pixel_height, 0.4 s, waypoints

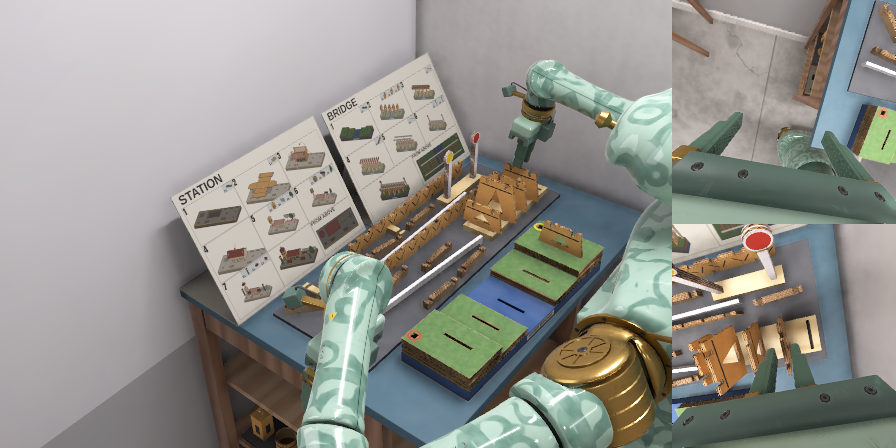R 371 917 1482, -13 98 11, 66 0 75, 20. L -39 833 762, -15 98 13, 66 0 75, 110. Base. Camera 1037, -3 59 81, 100 5 0

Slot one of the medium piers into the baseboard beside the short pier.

R519175075500500500500 L337380204 B500500500
